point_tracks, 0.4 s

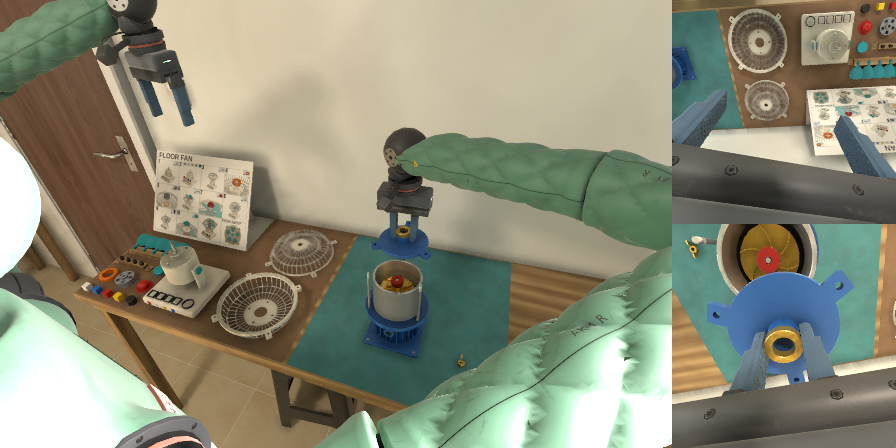R 155 23 842, 9 80 60, -92 -16 35, 32. L -338 -224 752, 9 80 59, -78 -32 54, 110. Base. Camera 1571, -8 -80 -59
0: (404.0, 188.1, 0.770)
1: (413.9, 234.8, 0.832)
2: (391.7, 230.9, 0.851)
10: (147.6, 50.2, 0.681)
11: (154.1, 108.8, 0.788)
12: (188.0, 118.7, 0.717)
base: (0.000, 0.000, 0.000)

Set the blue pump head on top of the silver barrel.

0: (398.6, 206.4, 0.728)
1: (406.8, 253.8, 0.792)
2: (388.4, 250.2, 0.806)
10: (147.5, 50.1, 0.681)
11: (154.0, 108.6, 0.788)
12: (187.9, 118.5, 0.717)
